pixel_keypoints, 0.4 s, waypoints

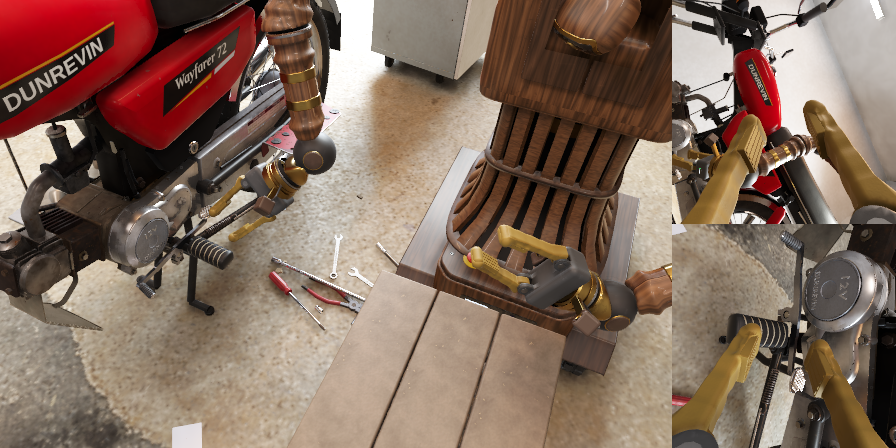R -194 -5 976, -76 54 36, -60 -79 -8, 40. L 205 32 696, -86 -39 -33, 51 -57 -65, 35. Camera 1064, 1 -69 -72

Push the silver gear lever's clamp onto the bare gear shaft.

done
